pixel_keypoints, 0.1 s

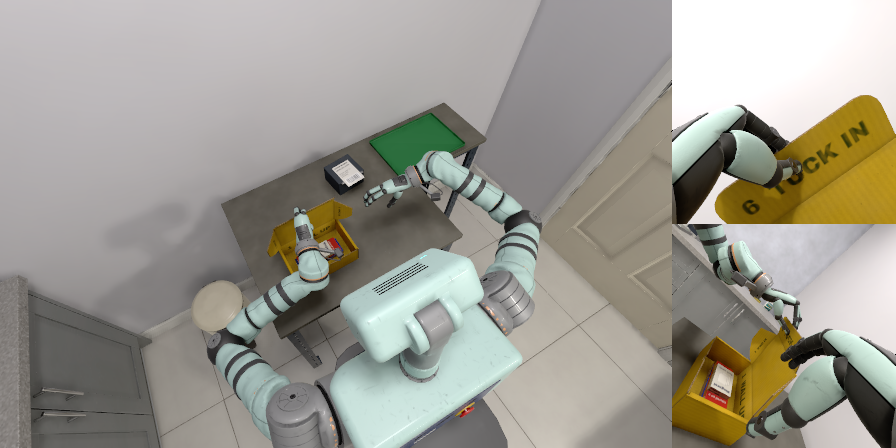R 130 -61 993, -42 57 70, -88 -6 -48, 70, tips 13 -2 105, 18 81 106, 3 81 105. L -96 -31 960, -11 -40 91, 33 85 42, 0, tips 13 -32 104, 17 -43 105, 3 -42 104. Base. Camera 1852, -7 -52 -85

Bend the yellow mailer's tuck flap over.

R563429500t500500500i500500500m500500500 L472524521469493509467484506t502475488i499518491m501507496 B500500500
